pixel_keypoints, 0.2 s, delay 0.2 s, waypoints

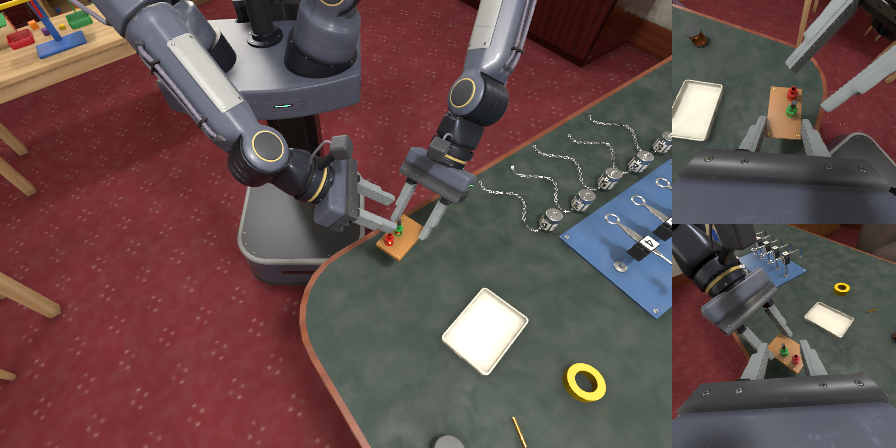R 81 -19 609, 84 32 44, -3 83 -55, 44. L 131 -1 661, -37 84 40, -75 -53 41, 49. Camera 660, -7 -55 -83

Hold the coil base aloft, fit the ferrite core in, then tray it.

R492445514553469502555501523 L607406500560485497588511503
